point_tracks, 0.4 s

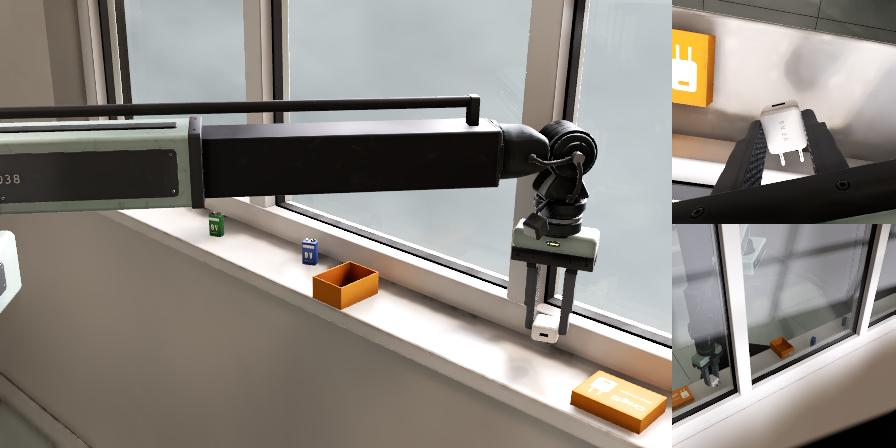R 304 140 1215, 0 93 36, -92 -14 36, 35. Camera 628, 1 -94 -35
0: (554.3, 243.2, 1.172)
1: (565.9, 324.0, 1.205)
2: (527.0, 316.9, 1.225)

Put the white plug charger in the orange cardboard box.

0: (555.6, 231.2, 1.166)
1: (565.3, 312.5, 1.200)
2: (529.9, 306.2, 1.218)
